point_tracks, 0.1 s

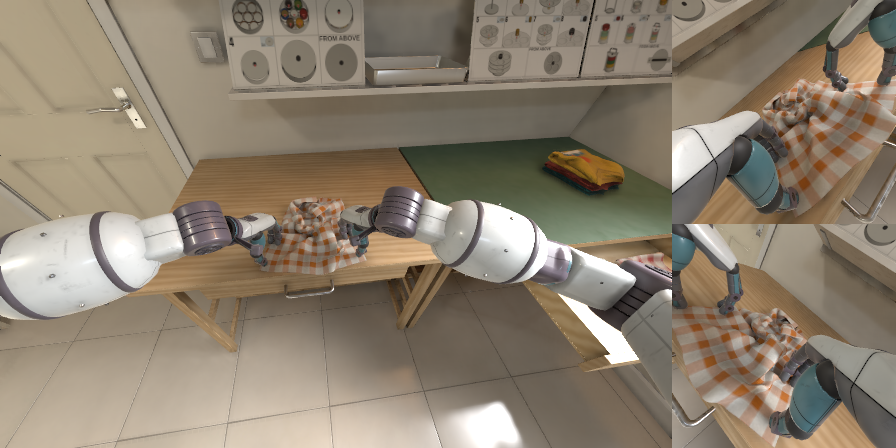R 51 55 672, -2 67 74, -44 -67 59, 54, tips 21 21 153, 30 95 155, 6 95 154. L -194 76 651, 1 67 75, -25 73 -64, 53, tips 22 -21 154, 30 -95 155, 6 -95 154. Base. Head -9 46. Camera 1323, 0 -70 -72
0: (355.5, 213.3, 0.583)
1: (358.2, 250.5, 0.650)
2: (346.1, 232.7, 0.694)
3: (0.021, 0.021, 0.153)
4: (0.030, 0.095, 0.155)
5: (0.006, 0.095, 0.154)
10: (256.9, 221.3, 0.562)
11: (262.5, 259.5, 0.628)
12: (273.6, 239.2, 0.675)
13: (0.022, -0.021, 0.154)
14: (0.030, -0.095, 0.155)
15: (0.006, -0.095, 0.154)
base: (0.000, 0.000, 0.000)
head: (-0.150, 0.799)

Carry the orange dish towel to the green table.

0: (355.4, 214.4, 0.586)
1: (358.1, 251.3, 0.653)
2: (346.1, 233.6, 0.697)
3: (0.022, 0.020, 0.153)
4: (0.031, 0.095, 0.154)
5: (0.005, 0.095, 0.154)
10: (257.7, 222.4, 0.565)
11: (263.1, 260.3, 0.631)
12: (274.2, 240.1, 0.678)
14: (0.030, -0.094, 0.154)
15: (0.006, -0.096, 0.155)
head: (-0.152, 0.799)
